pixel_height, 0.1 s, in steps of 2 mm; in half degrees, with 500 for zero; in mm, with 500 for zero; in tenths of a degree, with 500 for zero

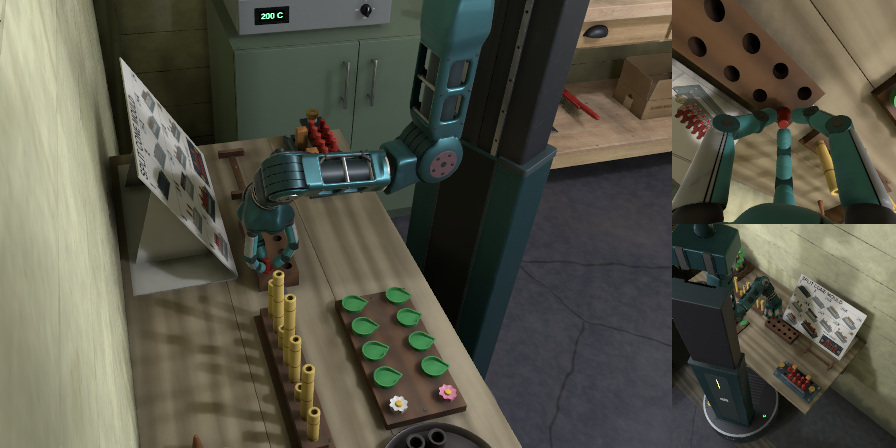R -79 858 919, 0 100 0, 49 0 -87, 20, tips 0 -19 152, 16 9 153, -16 9 153. Base. Camera 1741, 4 64 77, 100 -6 0

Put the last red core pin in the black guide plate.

R266258442500500500490t500505500i495497500m505497500 B500500500
